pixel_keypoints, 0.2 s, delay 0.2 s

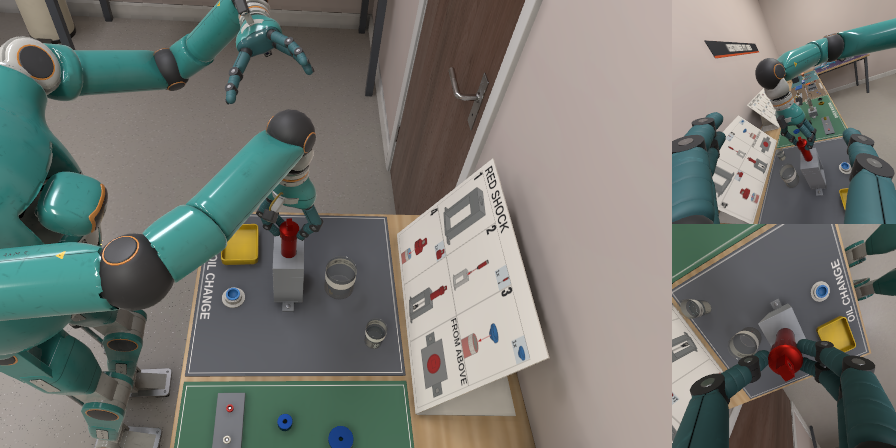R -85 10 963, -8 62 78, -93 -33 17, 28, tips 0 -23 145, 12 22 146, -12 23 146. L -121 -255 924, 22 85 -48, -92 34 19, 126, tips 0 75 145, 12 -74 147, -12 -74 147. Base. Camera 972, 7 -62 -78

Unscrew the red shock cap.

R454440501461500512445510490t500514495i500489496m500487496 L422216500 B500500500
